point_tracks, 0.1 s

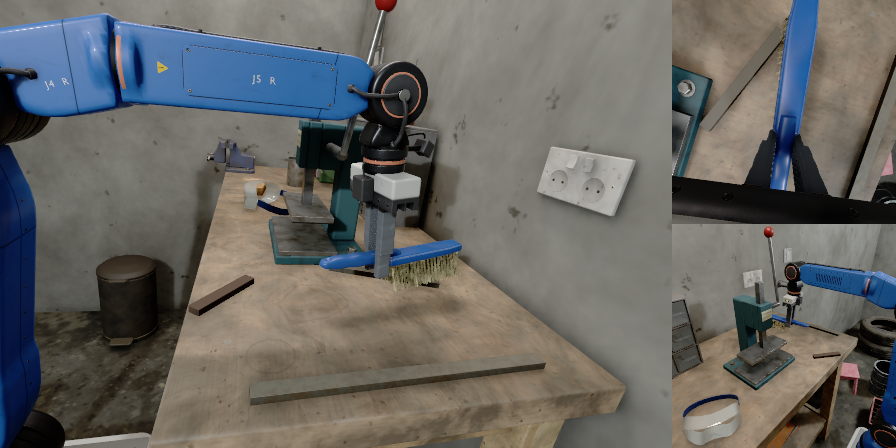R 70 71 584, -2 93 36, 42 34 -85, 22. Camera 321, 13 -94 -32
0: (380.4, 197.4, 0.540)
1: (369.6, 259.6, 0.601)
2: (382.2, 270.3, 0.566)

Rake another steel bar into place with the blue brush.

0: (386.3, 193.4, 0.569)
1: (376.0, 254.7, 0.623)
2: (384.4, 258.9, 0.609)
